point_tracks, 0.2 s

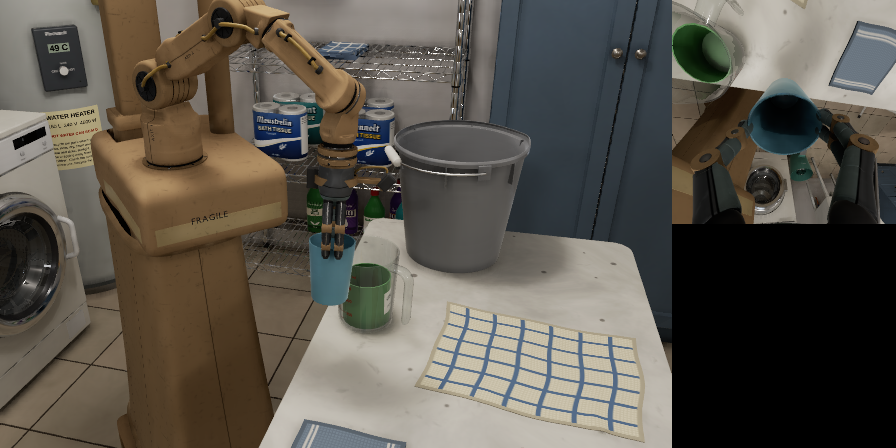R -5 26 991, -5 93 36, -2 35 -93, 64, tips 0 -39 122, 10 39 123, -10 39 123. Camera 693, -1 -90 -44
0: (335.7, 165.6, 0.949)
1: (332.4, 229.5, 1.031)
2: (331.1, 249.8, 0.952)
3: (0.000, -0.039, 0.122)
4: (0.010, 0.039, 0.123)
5: (-0.010, 0.039, 0.123)

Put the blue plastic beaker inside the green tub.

0: (340.7, 150.0, 0.955)
1: (333.6, 216.3, 1.030)
2: (339.9, 232.0, 0.966)
3: (0.000, -0.007, 0.114)
4: (0.010, 0.013, 0.119)
5: (-0.010, 0.013, 0.119)
